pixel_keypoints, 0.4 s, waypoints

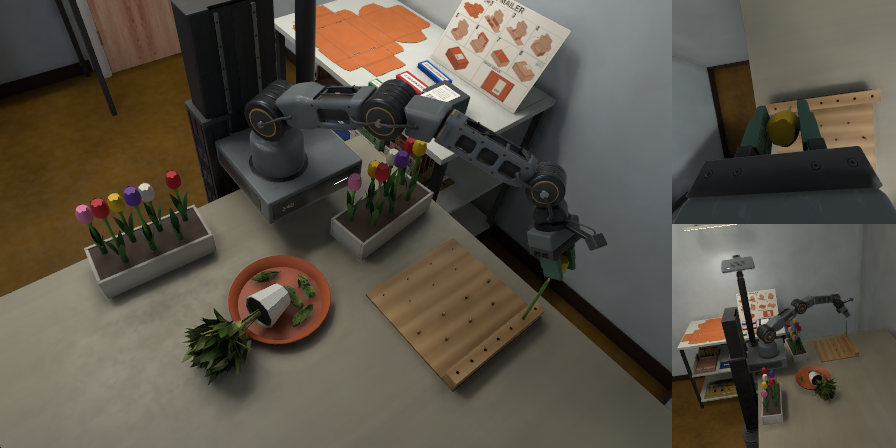R 460 90 988, 31 87 38, -79 45 -42, 33. Base. Camera 1058, 5 -64 -77

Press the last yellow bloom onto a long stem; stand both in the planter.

R710491510724560507713574512 B500500500
